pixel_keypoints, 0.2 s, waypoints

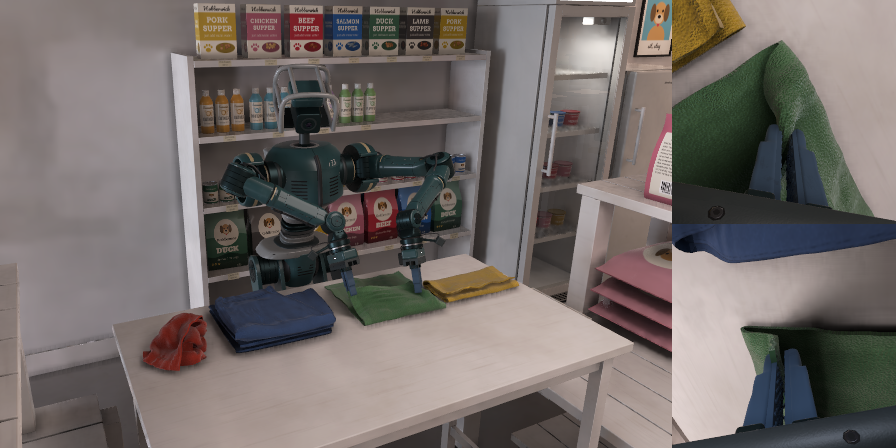R 46 197 1743, 26 96 -6, -41 16 90, 4. L 248 194 1798, 14 99 -3, -34 2 -94, 6. Base. Camera 1723, 1 -95 -33

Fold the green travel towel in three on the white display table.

R502544511514602508510604512 L574538506578597504581595508 B500500500
